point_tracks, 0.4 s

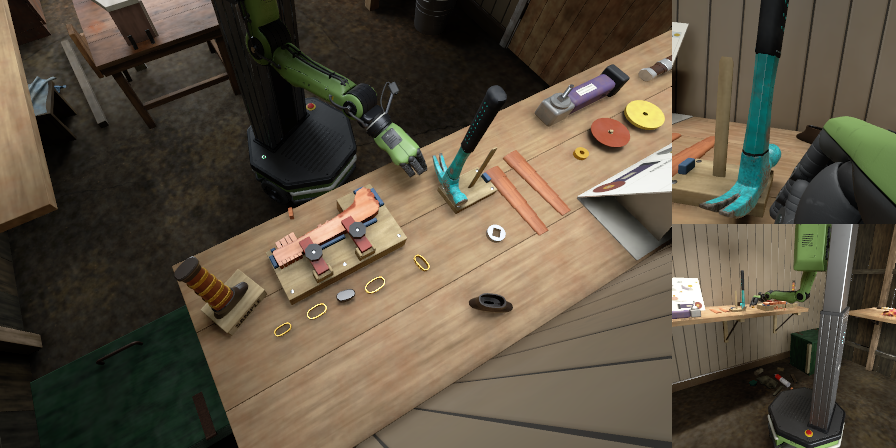R 214 -140 897, 60 46 65, 30 63 -72, 0, tips 21 44 80, 17 48 125, 6 44 74, -10 40 66. Base. Camera 1623, -1 -43 -90
0: (397.7, 136.5, 0.819)
1: (419.6, 164.2, 0.905)
2: (423.5, 168.4, 0.890)
3: (0.021, 0.044, 0.080)
4: (0.017, 0.048, 0.125)
5: (0.006, 0.044, 0.074)
6: (-0.010, 0.040, 0.066)
base: (0.000, 0.000, 0.000)

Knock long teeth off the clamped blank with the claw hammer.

0: (398.4, 136.3, 0.821)
1: (420.1, 164.0, 0.906)
2: (424.0, 168.1, 0.892)
5: (0.006, 0.044, 0.075)
